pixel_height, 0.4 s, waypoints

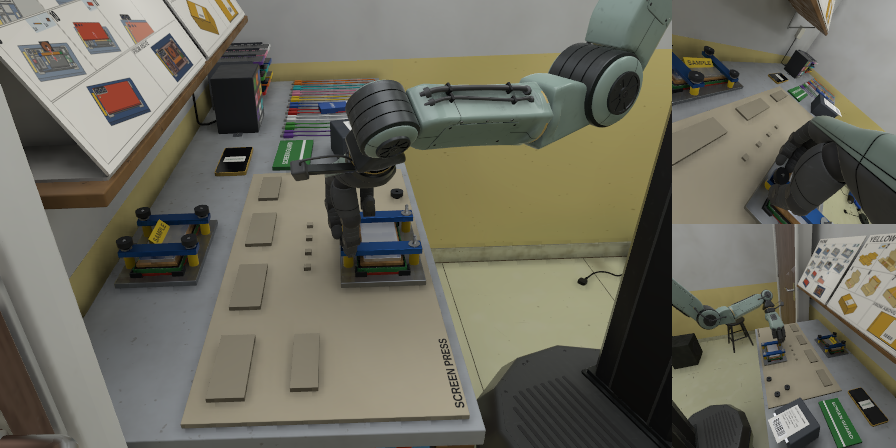R 2 430 703, -1 100 2, -19 -2 98, 30, tips 20 32 149, 30 80 150, 8 80 150, -14 49 79. Base. Camera 504, -2 50 87, 100 3 0

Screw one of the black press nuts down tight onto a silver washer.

R347235074500459500499t499500500i500500500m500501500r500500499 B500500500
